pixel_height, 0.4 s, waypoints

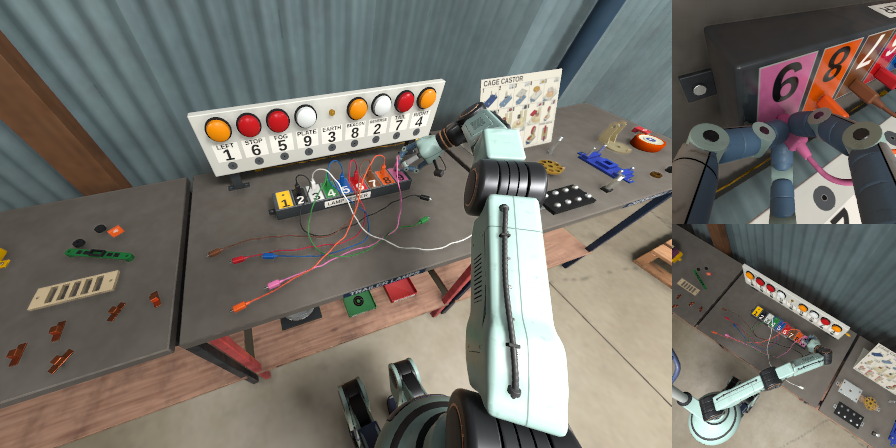R 220 504 688, -67 72 16, -72 -69 11, 4, tips 0 -4 141, 11 6 145, -12 5 144. Base. Head -18 50. Camera 567, 0 76 65, 100 0 0

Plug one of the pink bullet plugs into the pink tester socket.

R398166062500500500496t500501499i497498498m503498498 B500500500 E500500
